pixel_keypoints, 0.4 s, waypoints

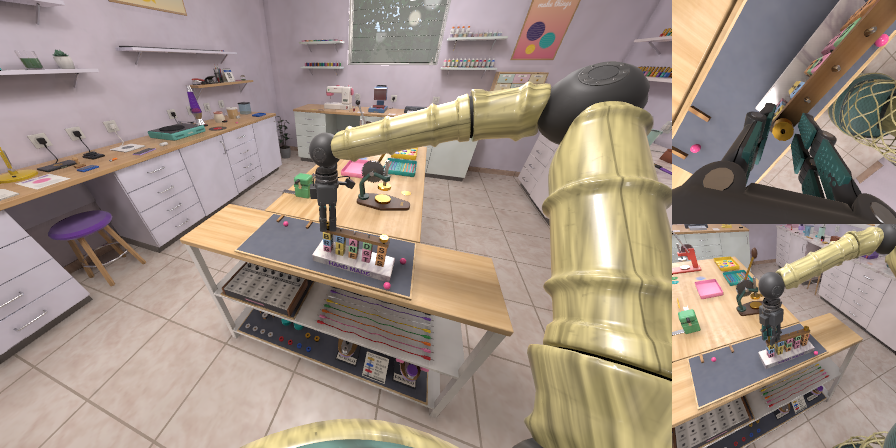R -25 -6 722, 1 81 59, 3 59 -81, 33. Base. Head -12 36. Camera 578, 0 -81 -59

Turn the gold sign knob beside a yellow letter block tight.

R490446502485492490497500512
